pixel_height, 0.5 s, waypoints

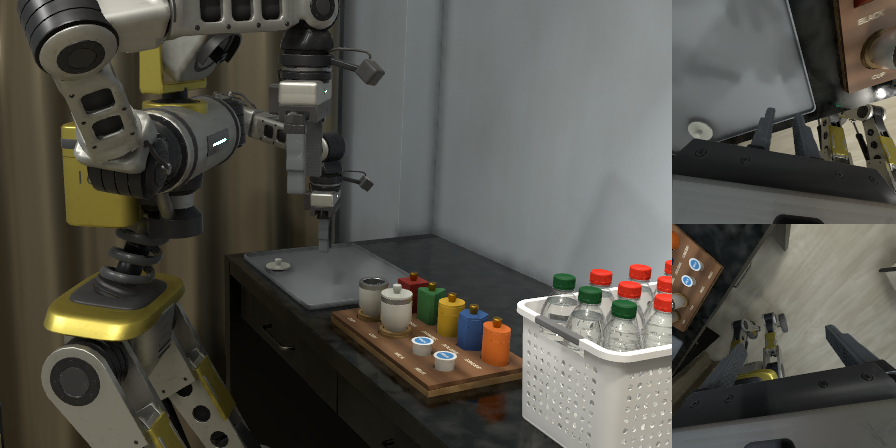R -35 185 1010, 0 100 0, -15 0 -99, 110. L -13 452 1657, 0 100 0, -14 0 -99, 26. Base. Camera 576, 1 24 97, 100 -2 0

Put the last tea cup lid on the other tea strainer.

R304174391500500500500 L284235095501500500500 B500500500
